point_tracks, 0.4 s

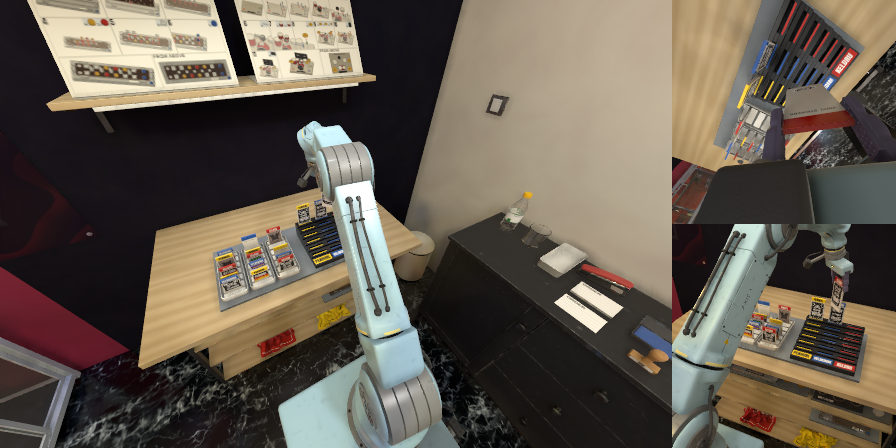R -55 -148 849, 8 60 79, 93 23 -27, 57. Base. Camera 739, 0 -76 -65
0: (315.7, 157.5, 0.753)
1: (311.1, 182.1, 0.859)
2: (329.8, 185.9, 0.838)
base: (0.000, 0.000, 0.000)

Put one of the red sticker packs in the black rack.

0: (335.5, 159.7, 0.815)
1: (324.9, 185.1, 0.904)
2: (342.7, 182.8, 0.918)
